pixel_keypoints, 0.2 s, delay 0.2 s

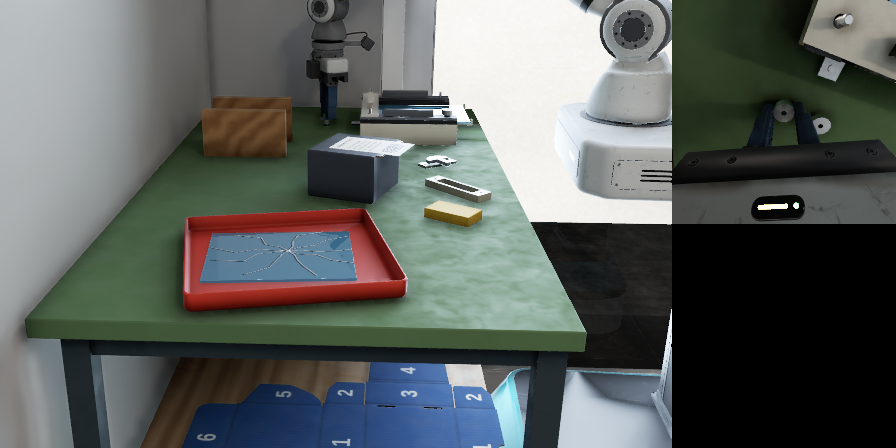R -16 -241 1775, 0 94 34, 37 32 -87, 24. Base. Camera 402, 0 -94 -34

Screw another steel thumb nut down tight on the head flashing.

R492226493486308490498313497 B500500500
